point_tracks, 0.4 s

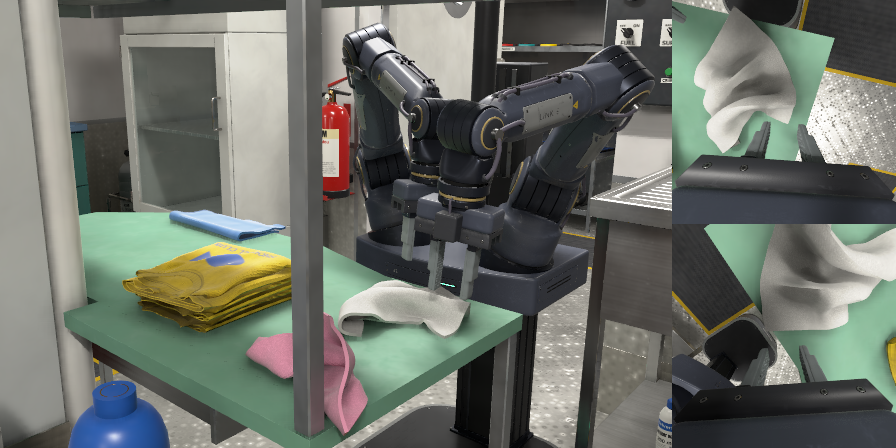R 145 47 1170, -8 97 23, -92 1 -39, 43. L 161 86 973, -7 95 31, 82 23 -53, 38. Base. Camera 1267, 0 -97 -26
0: (428.4, 181.3, 1.142)
1: (436.5, 250.5, 1.182)
2: (404.0, 251.6, 1.157)
10: (460.3, 202.5, 0.937)
11: (468.5, 289.9, 0.958)
12: (431.3, 278.5, 0.989)
base: (0.000, 0.000, 0.000)

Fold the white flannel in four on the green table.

0: (442.8, 190.7, 1.117)
1: (451.4, 261.2, 1.156)
2: (417.7, 262.4, 1.134)
10: (455.6, 208.7, 0.934)
11: (463.6, 296.7, 0.953)
12: (429.4, 284.1, 0.990)
